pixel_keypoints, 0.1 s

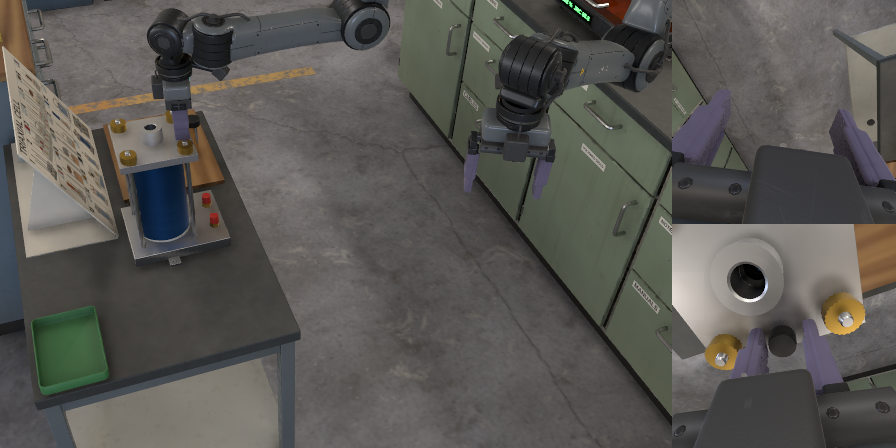R -307 -193 1571, -3 74 68, -19 -67 72, 35. L 256 -61 1214, -4 74 67, -99 -10 6, 94. Base. Camera 1191, 4 -74 -67

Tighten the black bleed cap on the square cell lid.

R340277501353364503339344498 L679343500 B500500500
